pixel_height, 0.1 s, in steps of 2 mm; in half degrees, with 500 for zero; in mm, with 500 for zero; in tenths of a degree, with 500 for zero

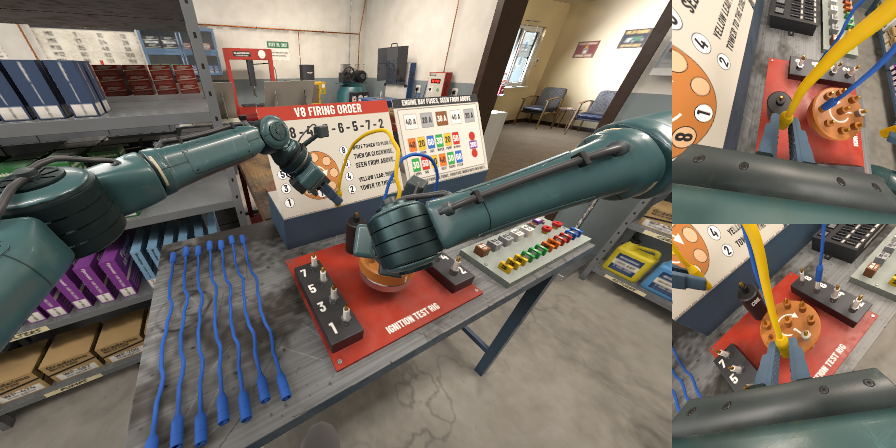R 97 287 344, 14 68 72, 98 1 -20, 14. L -1 266 516, 61 76 24, 36 0 -93, 14. Base. Camera 1343, 0 55 83, 100 0 0

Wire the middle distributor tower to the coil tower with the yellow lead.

R388240529515503496486 L343196537502492495486 B500500500
